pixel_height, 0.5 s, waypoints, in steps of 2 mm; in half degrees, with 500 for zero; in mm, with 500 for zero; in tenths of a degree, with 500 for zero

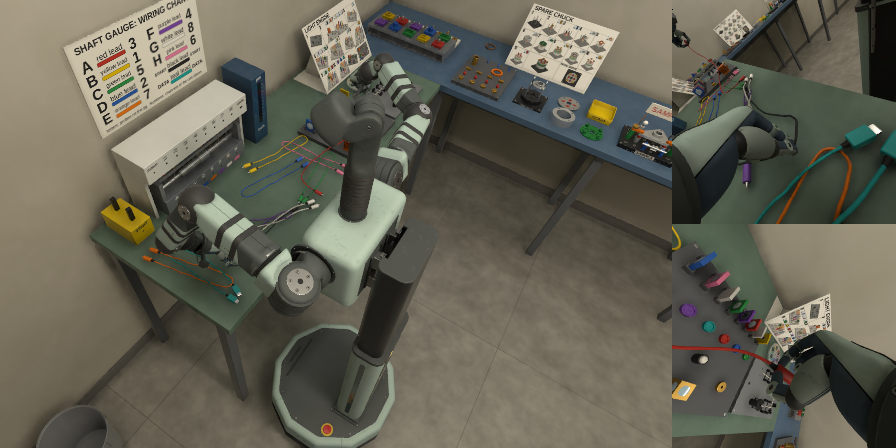R 185 1018 1461, 37 88 29, -61 0 79, 4, tips 15 26 91, 16 46 93, 6 38 53, -8 36 47. L -239 1211 767, 18 97 -19, -71 0 -70, 0, tips 11 -37 105, 14 -43 105, 5 -38 53, -8 -36 47. Base. Camera 2106, 7 79 62, 100 -8 0

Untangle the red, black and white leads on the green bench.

R344098553488534522496t501517490i503483488m500500500r500499501 L228263447t504474489i505523489m500500501r500501501 B500500500
